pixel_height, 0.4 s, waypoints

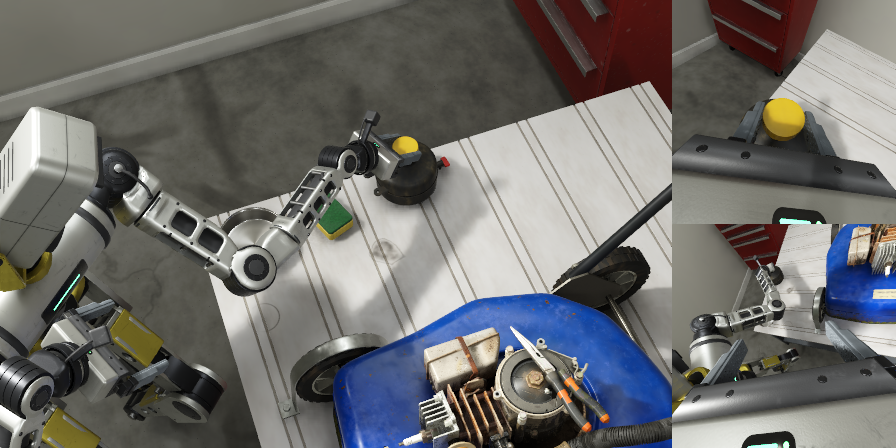R -384 1273 655, 44 64 63, 68 23 -70, 110. L 21 1692 1293, 64 54 55, 65 0 -76, 53. Camera 1823, -6 83 55, 100 7 0

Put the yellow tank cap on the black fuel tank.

R131337550 L405148131500501500490
